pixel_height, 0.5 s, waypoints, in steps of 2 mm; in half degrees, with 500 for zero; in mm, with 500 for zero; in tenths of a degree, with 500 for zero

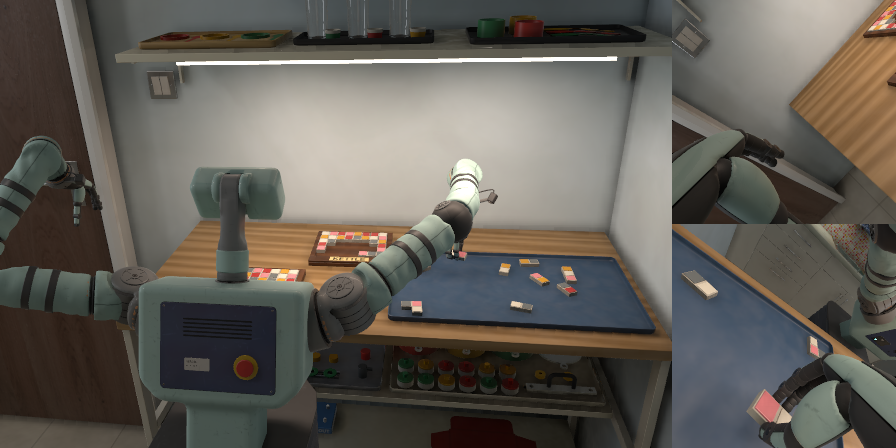R 296 732 1403, 8 99 11, -50 14 -86, 20, tips 13 24 104, 18 56 106, 4 57 105. L -616 551 1313, 0 100 0, -14 0 -99, 81, tips 13 10 103, 18 -89 104, 3 -90 105. Base. Camera 1643, -1 41 91, 100 3 0

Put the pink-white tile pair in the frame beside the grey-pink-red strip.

R403241453505581494485t501509498i500494499m500497499 L087213546 B500500500
